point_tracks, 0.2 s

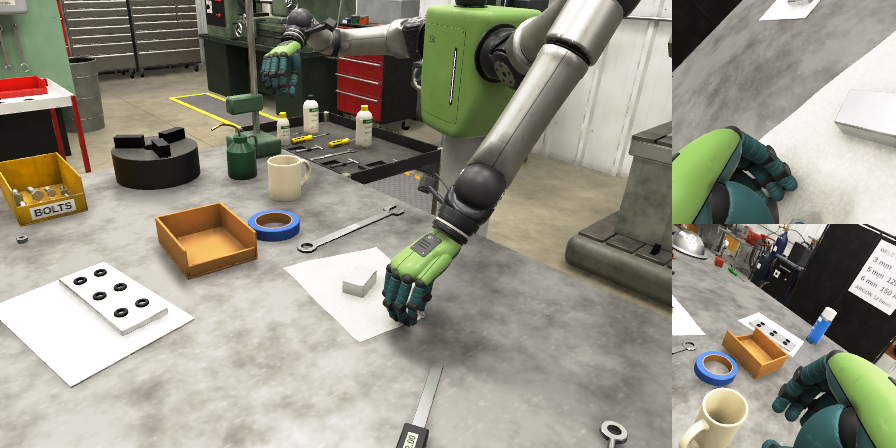R -121 -335 1305, 3 100 6, -45 7 -89, 25, tips 15 27 124, 21 66 125, 4 67 126, -13 67 121, -28 70 110. L 114 135 835, -2 90 43, 87 -19 44, 27, tips 15 -22 124, 21 -64 126, 4 -63 125, -12 -63 122, -28 -67 110. Camera 1398, 1 -90 -43
0: (284.7, 40.4, 1.297)
1: (291.3, 90.6, 1.325)
2: (281.8, 87.8, 1.285)
3: (0.015, 0.027, 0.124)
4: (0.021, 0.066, 0.125)
5: (0.004, 0.067, 0.126)
6: (-0.013, 0.067, 0.121)
7: (-0.028, 0.070, 0.110)
10: (412.4, 241.0, 0.784)
11: (417.8, 303.6, 0.846)
12: (394.0, 311.3, 0.825)
13: (0.015, -0.022, 0.124)
14: (0.021, -0.064, 0.126)
15: (0.004, -0.063, 0.125)
16: (-0.012, -0.063, 0.122)
17: (-0.028, -0.067, 0.110)

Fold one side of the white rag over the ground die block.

0: (284.6, 40.4, 1.297)
1: (291.2, 90.6, 1.324)
2: (281.8, 87.8, 1.285)
10: (412.3, 243.1, 0.785)
11: (414.7, 306.4, 0.845)
12: (397.0, 312.1, 0.829)
13: (0.015, -0.028, 0.124)
14: (0.021, -0.055, 0.125)
15: (0.004, -0.058, 0.125)
16: (-0.012, -0.058, 0.122)
17: (-0.028, -0.061, 0.110)
